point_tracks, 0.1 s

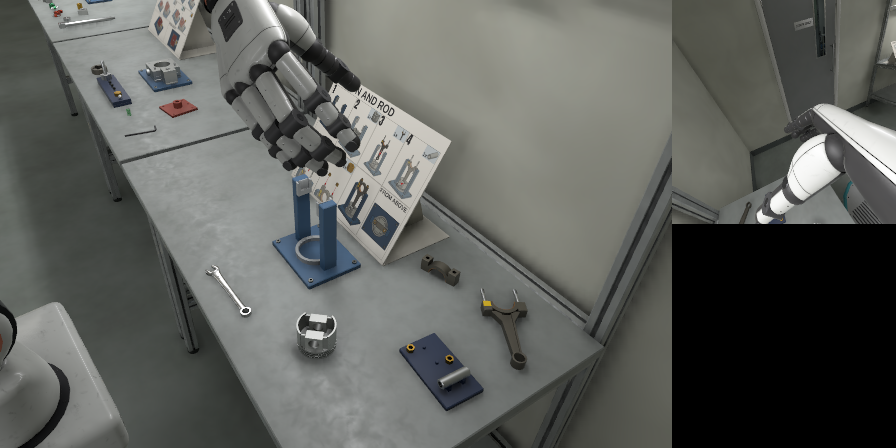R 12 -141 645, 74 56 38, -7 63 -77, 136, tips 21 -15 175, 30 148 177, 6 149 178, -18 150 173, -40 147 146. Base. Camera 778, 0 -79 -62
0: (267.4, 40.4, 0.598)
1: (347.9, 80.9, 0.705)
2: (340.2, 140.2, 0.584)
3: (0.021, -0.015, 0.175)
4: (0.030, 0.148, 0.177)
5: (0.006, 0.149, 0.178)
6: (-0.018, 0.150, 0.173)
7: (-0.040, 0.147, 0.146)
base: (0.000, 0.000, 0.000)

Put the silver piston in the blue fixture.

0: (267.1, 40.3, 0.599)
1: (347.6, 80.5, 0.705)
2: (340.0, 140.1, 0.585)
base: (0.029, 0.016, 0.000)
